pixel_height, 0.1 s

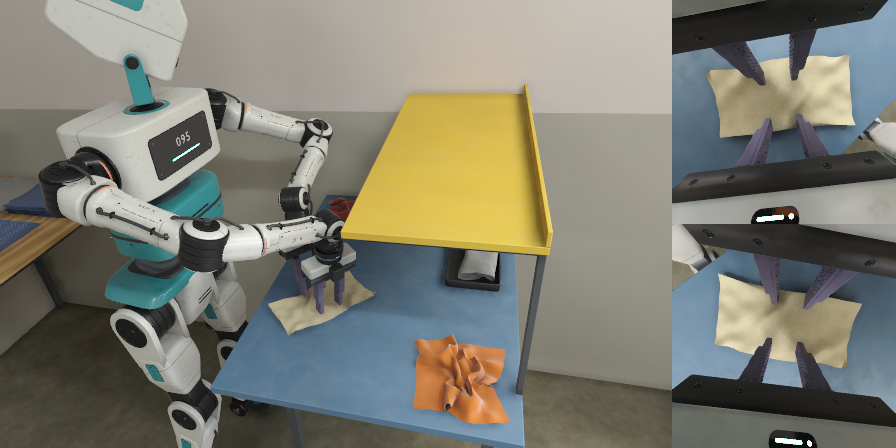R -88 817 949, -9 99 13, 84 0 54, 44. L -134 817 1022, 8 99 -13, -84 0 -54, 44. Base. Camera 841, -4 52 85, 100 9 0

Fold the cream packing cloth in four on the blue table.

R329305016 L312288016 B500500500
